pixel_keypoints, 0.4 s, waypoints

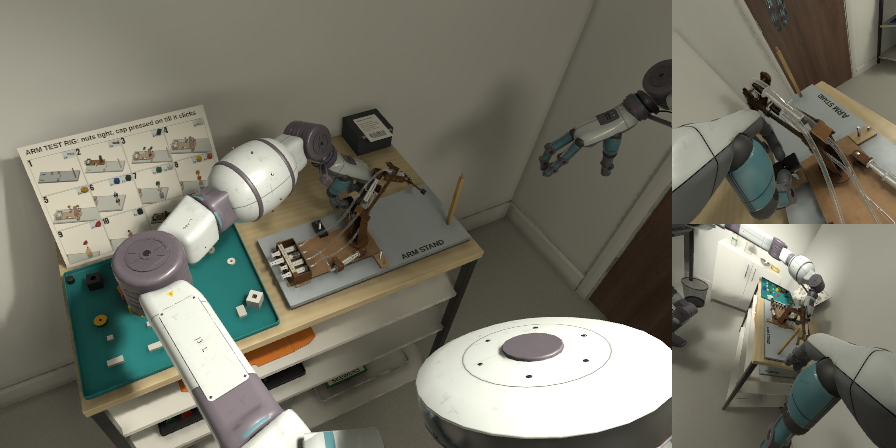R 576 -131 1209, -4 67 75, -100 -2 -4, 119, tips 21 -14 152, 30 130 154, 6 130 155. L 39 -51 1301, -5 69 72, -90 29 -34, 8, tips 25 -37 133, 27 -75 135, 9 -56 78. Base. Camera 1015, 4 -67 -75

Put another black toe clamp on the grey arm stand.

R760357500t500500500i500500500m500500500 L516420505510474506517471504t502486494i501513493m500500500 B500500500
